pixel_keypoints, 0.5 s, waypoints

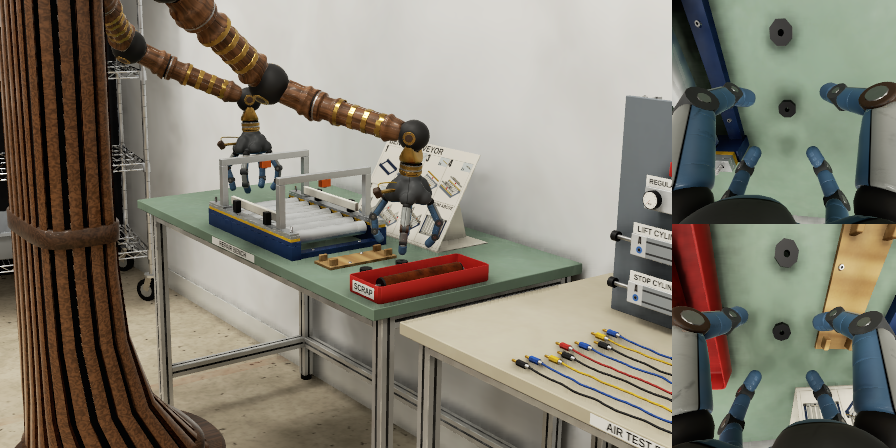R 182 39 2683, -6 94 33, 12 -32 94, 119, tips 0 -75 179, 64 0 179, 0 63 179, -64 0 179. L -269 -127 3331, 5 99 16, -96 1 27, 120, tips 0 75 179, 64 0 179, 0 -64 179, -64 0 179. Base. Camera 1568, 0 -97 -24

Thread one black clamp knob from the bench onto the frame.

R571470502564543509569523495t500522500i484500500m500484500r516500500 L416399502404454499433452504t500478500i484500500m500516500r516500500 B500500500
